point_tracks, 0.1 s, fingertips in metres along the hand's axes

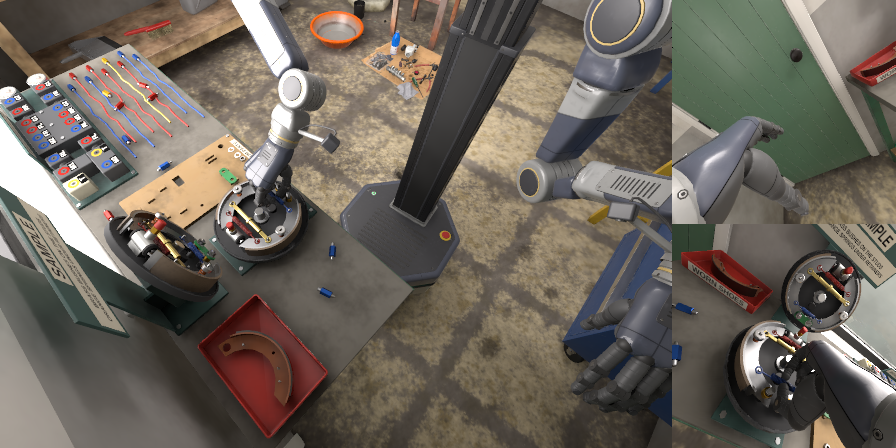R -134 -54 694, -2 53 85, -70 60 -39, 0, tips 18 36 106, 19 56 108, 7 45 63, -10 44 56, -22 42 51. L 358 186 449, -19 66 72, 55 -53 64, 96, tips 15 12 123, 21 -106 124, 4 -106 125, -13 -107 122, -28 -104 102. Base. Camera 640, 2 -48 -88
0: (265.5, 160.7, 0.592)
1: (277.9, 195.9, 0.698)
2: (270.8, 201.1, 0.690)
3 thumb: (0.018, 0.036, 0.106)
4 index: (0.019, 0.056, 0.108)
5 middle: (0.007, 0.045, 0.063)
6 ring: (-0.010, 0.044, 0.056)
7 little: (-0.022, 0.042, 0.051)
10: (666.0, 315.5, 0.362)
11: (587.5, 323.5, 0.486)
12: (583.8, 388.9, 0.412)
13 thumb: (0.015, 0.012, 0.123)
14 index: (0.021, -0.106, 0.124)
15 middle: (0.004, -0.106, 0.125)
16 ring: (-0.013, -0.107, 0.122)
17 little: (-0.028, -0.104, 0.102)
base: (0.000, 0.000, 0.000)

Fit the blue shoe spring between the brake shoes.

0: (266.0, 161.9, 0.596)
1: (278.2, 196.8, 0.702)
2: (271.2, 201.9, 0.694)
3 thumb: (0.018, 0.040, 0.103)
4 index: (0.020, 0.049, 0.104)
5 middle: (0.007, 0.044, 0.063)
6 ring: (-0.010, 0.043, 0.056)
7 little: (-0.021, 0.041, 0.051)
10: (665.8, 315.5, 0.362)
11: (587.5, 323.5, 0.486)
12: (583.7, 388.9, 0.412)
